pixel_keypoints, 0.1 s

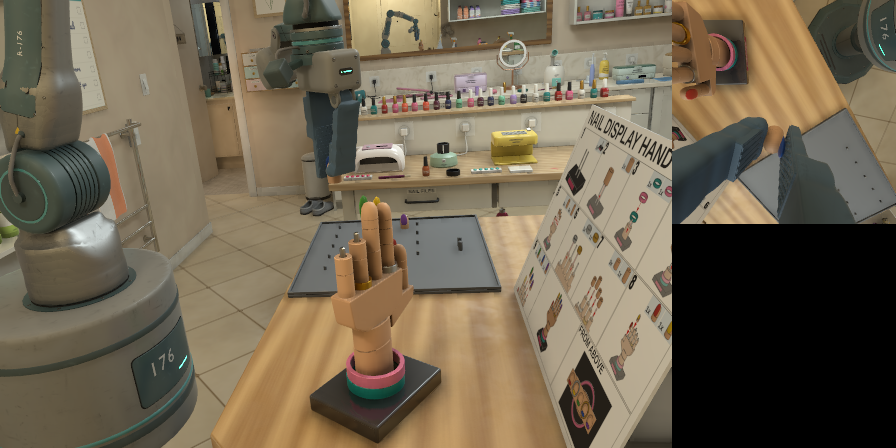R -8 -74 717, 9 93 35, -52 -25 81, 17. Camera 1291, -10 -94 -33

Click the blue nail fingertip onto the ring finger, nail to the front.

R488250408502405422492402403
